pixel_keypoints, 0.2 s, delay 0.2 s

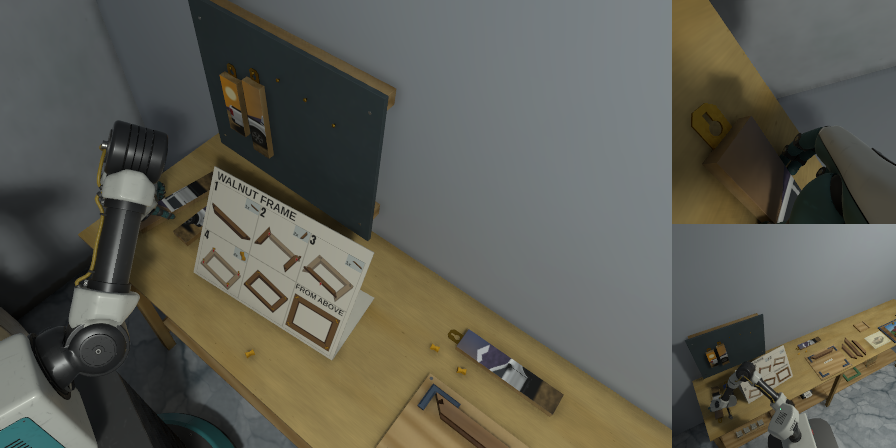R -475 -47 1387, 33 26 91, -66 -63 42, 57, tips 15 8 125, 23 81 125, 6 80 125, -10 40 66, -21 39 59. Base. Camera 1122, 2 -59 -81

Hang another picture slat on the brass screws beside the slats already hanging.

R298452498333482501322464495t501523498i500488499m500488497r500500496l501500496 B500500500
